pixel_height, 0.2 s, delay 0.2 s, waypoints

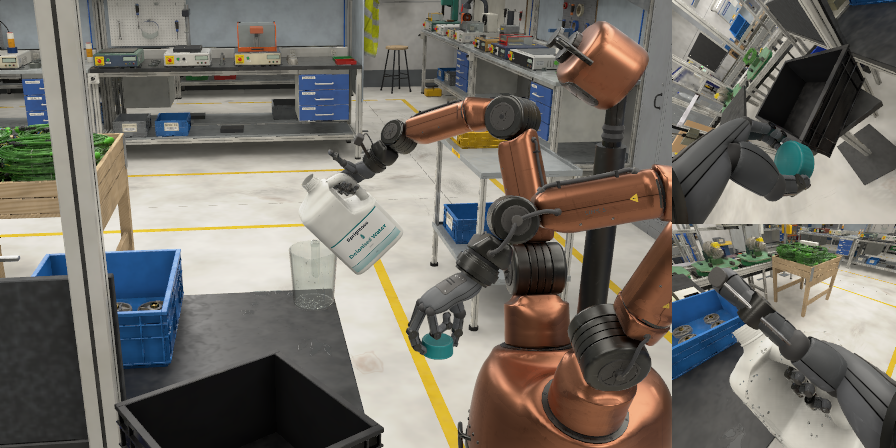R 2 557 1795, -50 73 -46, -45 23 86, 16, tips 103 4 28, 17 34 61, 5 29 57, -14 27 51. L 151 541 1014, 1 100 0, 96 -1 29, 40, tips 13 -12 104, 20 -64 105, 5 -65 105, -8 -36 47. Camera 897, 0 33 94, 100 0 0

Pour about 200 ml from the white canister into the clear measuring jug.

R352191335511497486501t500500500i500501500m500504499r499501495 L437342356500500500486t503467490i498518496m500518495r500501501
